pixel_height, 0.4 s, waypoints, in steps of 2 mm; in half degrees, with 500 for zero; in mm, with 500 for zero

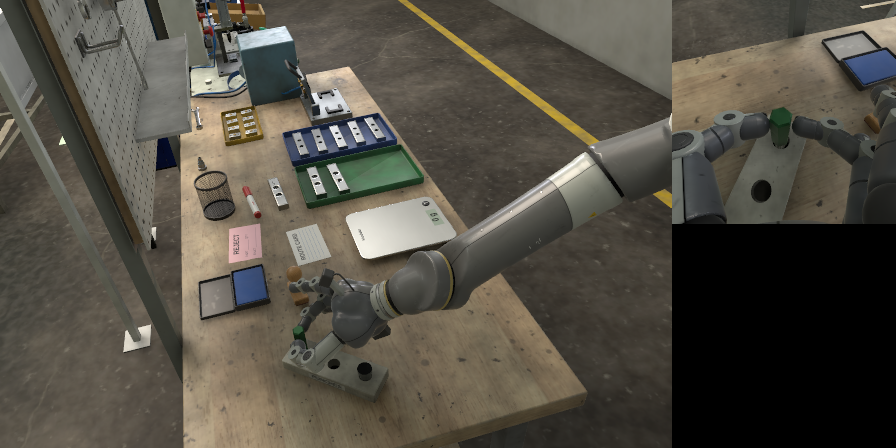R -139 704 586, -84 53 12, 15 1 99, 21, tips 0 -26 158, 30 97 176, 0 18 159, -30 94 176. Camera 1669, -6 62 78, 99 10 0

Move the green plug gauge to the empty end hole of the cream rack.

R296335483500500500528t500489500i500521487m500517501r500525485
